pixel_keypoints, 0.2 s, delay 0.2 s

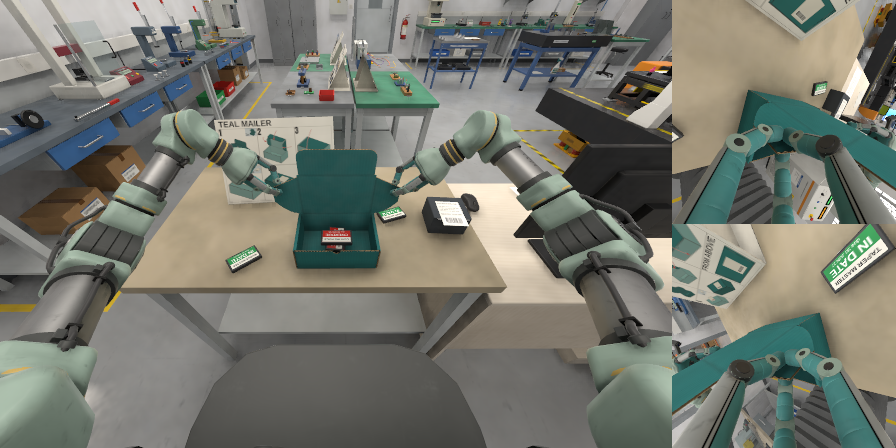R 166 -98 642, -66 43 62, 42 89 -17, 1, tips 0 -5 147, 8 4 146, -9 7 147. L -165 -99 640, 65 42 63, 42 -89 16, 1, tips 0 6 146, 8 -4 147, -9 -7 146. Base. Head 0 45. Camera 578, 0 -70 -71

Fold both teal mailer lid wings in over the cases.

R595423456553450474554457473t500508496i491495495m507492495 L404423457446449475444456474t500494497i491504495m506508496 B500500500 E500500
